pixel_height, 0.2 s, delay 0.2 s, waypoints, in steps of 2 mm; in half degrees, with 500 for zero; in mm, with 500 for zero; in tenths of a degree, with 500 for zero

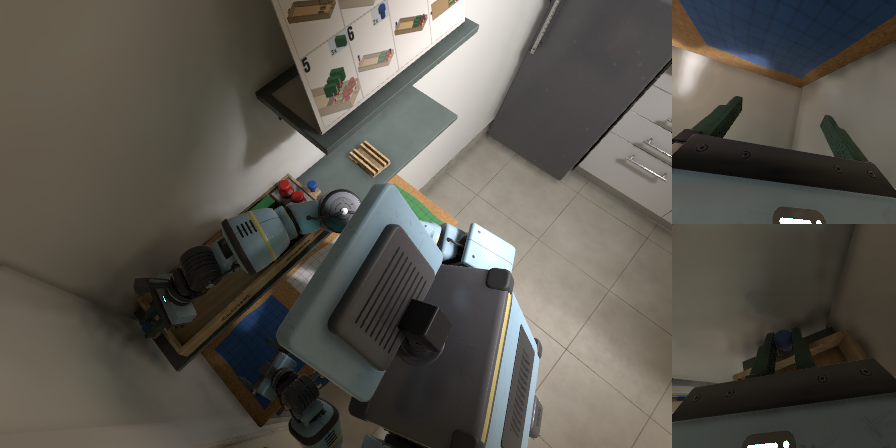R -448 835 167, -70 56 -45, -54 -1 84, 23. L -270 1121 128, -69 57 44, -54 1 -84, 110. Base. Camera 1978, -4 90 44, 100 4 0

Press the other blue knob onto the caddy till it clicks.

R149326569500499498477 L256360428500501499500 B500500500
